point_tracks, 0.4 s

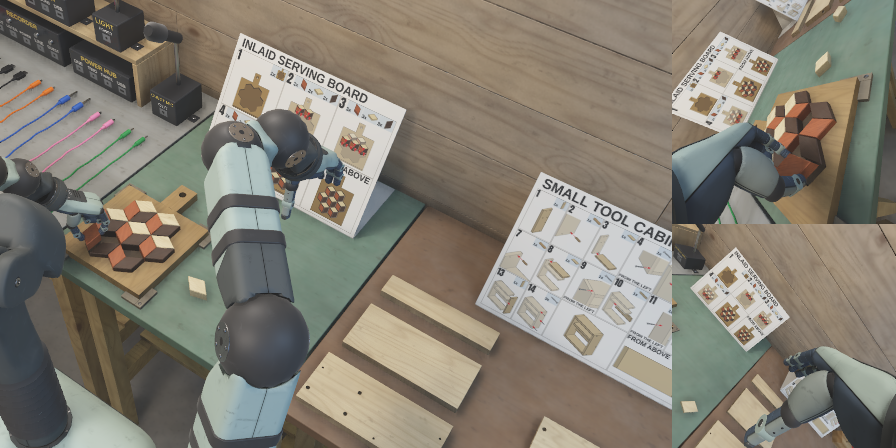R -45 -45 1033, -10 67 73, 53 -58 62, 81, tips 13 -10 103, 18 89 104, 3 90 105, -11 90 102. L -484 18 1398, -10 67 73, -88 29 -38, 15, tips 12 -20 104, 13 -58 105, 5 -38 53, -9 -36 47. Base. Camera 1145, 10 -67 -73
0: (311.1, 128.8, 0.945)
1: (284.9, 212.0, 1.002)
2: (323.1, 173.6, 1.064)
3: (0.013, -0.010, 0.103)
4: (0.018, 0.089, 0.104)
5: (0.003, 0.090, 0.105)
6: (-0.011, 0.090, 0.102)
10: (80.7, 189.4, 1.310)
11: (81.6, 234.8, 1.392)
12: (99.6, 229.5, 1.405)
13: (0.012, -0.020, 0.104)
14: (0.013, -0.058, 0.105)
15: (0.005, -0.038, 0.053)
16: (-0.009, -0.036, 0.047)
base: (0.000, 0.000, 0.000)

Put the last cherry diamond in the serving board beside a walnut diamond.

0: (310.6, 128.8, 0.944)
1: (284.5, 212.0, 1.001)
2: (322.7, 173.5, 1.063)
10: (80.9, 190.0, 1.311)
11: (85.5, 234.4, 1.395)
12: (95.8, 231.4, 1.403)
13: (0.014, -0.035, 0.100)
14: (0.015, -0.044, 0.101)
15: (0.005, -0.038, 0.052)
